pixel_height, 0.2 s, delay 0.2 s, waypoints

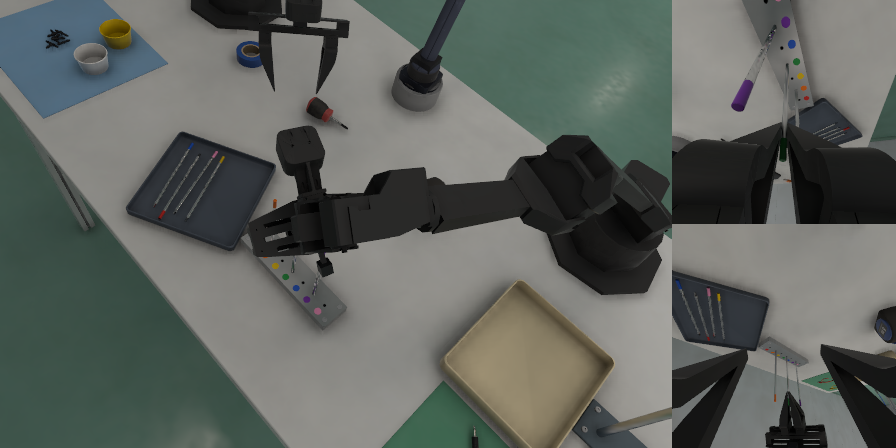R 10 546 603, 3 84 -54, 100 0 6, 66. L 25 573 350, -17 86 47, -93 2 -36, 3. Camera 713, 11 84 53, 99 -14 0

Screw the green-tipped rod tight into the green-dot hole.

R295084167501500500500 L296224154500485502510
